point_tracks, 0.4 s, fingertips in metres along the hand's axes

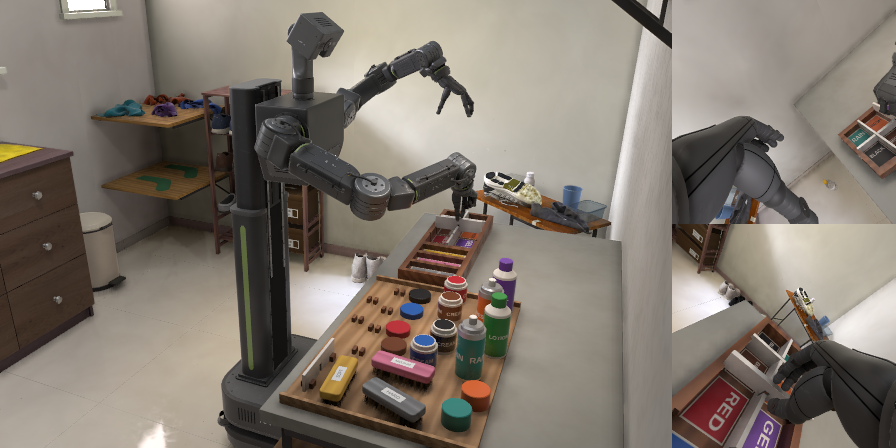R 365 -25 1790, 1 92 38, 40 -35 84, 16, tips 12 25 105, 20 54 105, 6 54 105, -8 34 56, -18 33 50. L 379 -358 1939, 0 93 37, -92 -15 36, 81, tips 13 10 103, 18 -89 104, 3 -90 105, -11 -90 102, -24 -88 86. Base. Camera 734, 0 -93 -37
0: (460.6, 176.0, 1.744)
1: (456.4, 216.6, 1.775)
2: (459.2, 212.5, 1.806)
3 thumb: (0.012, 0.025, 0.105)
4 index: (0.020, 0.054, 0.105)
5 middle: (0.006, 0.054, 0.105)
6 ring: (-0.008, 0.034, 0.056)
7 little: (-0.018, 0.033, 0.050)
10: (455.6, 73.8, 1.895)
11: (437.4, 110.5, 1.958)
12: (468.4, 113.0, 1.921)
13 thumb: (0.013, 0.010, 0.103)
14 index: (0.018, -0.089, 0.104)
15 middle: (0.003, -0.090, 0.105)
16 ring: (-0.011, -0.090, 0.102)
17 little: (-0.024, -0.088, 0.086)
base: (0.000, 0.000, 0.000)

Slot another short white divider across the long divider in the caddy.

0: (460.0, 183.7, 1.752)
1: (455.5, 224.1, 1.782)
2: (458.3, 219.9, 1.813)
6 ring: (-0.008, 0.034, 0.055)
7 little: (-0.017, 0.033, 0.050)
10: (455.6, 73.7, 1.895)
11: (437.4, 110.5, 1.958)
12: (468.3, 113.0, 1.921)
